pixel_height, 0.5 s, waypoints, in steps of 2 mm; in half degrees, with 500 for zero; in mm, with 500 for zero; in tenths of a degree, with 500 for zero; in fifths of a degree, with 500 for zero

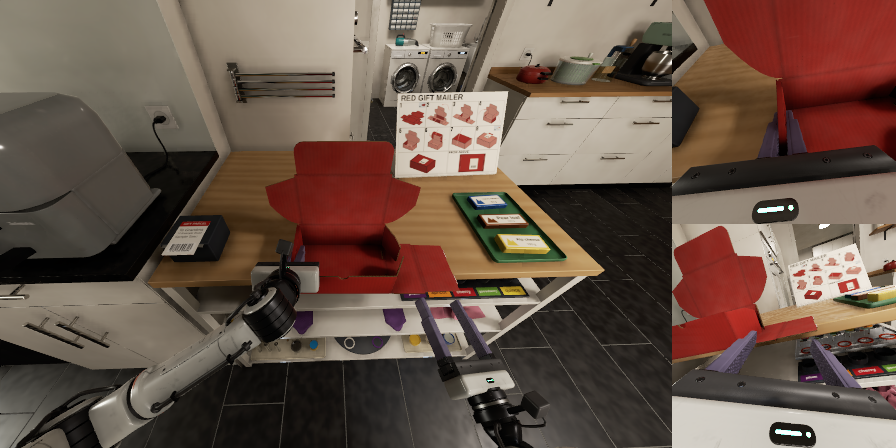R 240 500 235, -16 0 99, 91 39 15, 100. L -99 466 369, 0 50 86, 100 0 0, 9. Base. Head 0 45. Camera 1363, 0 70 71, 100 0 0

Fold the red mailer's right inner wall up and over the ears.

R432284436501500495500 L297250448500500500491 B500500500 E499500
